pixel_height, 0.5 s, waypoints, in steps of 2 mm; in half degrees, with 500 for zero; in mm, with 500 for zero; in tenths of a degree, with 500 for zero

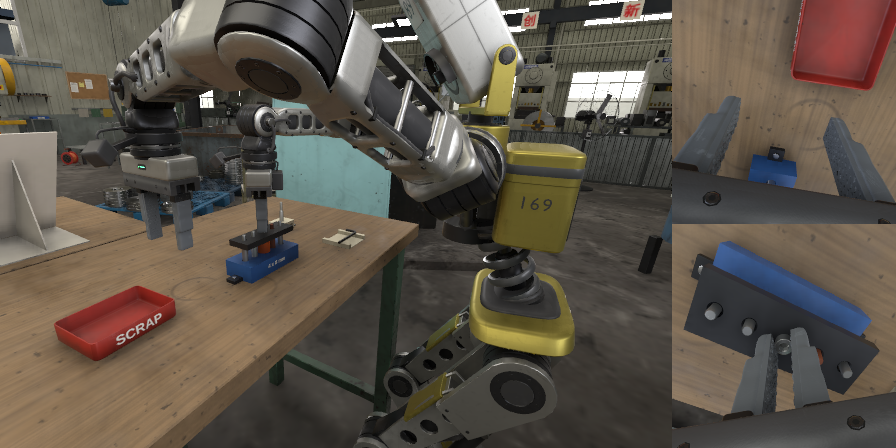R -150 237 678, 0 100 0, -14 0 99, 12. L -248 188 482, 0 100 0, -85 0 52, 64. Base. Camera 1181, 1 32 95, 100 -2 0

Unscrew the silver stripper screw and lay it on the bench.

R262224472500564500515 L168235497 B500500500
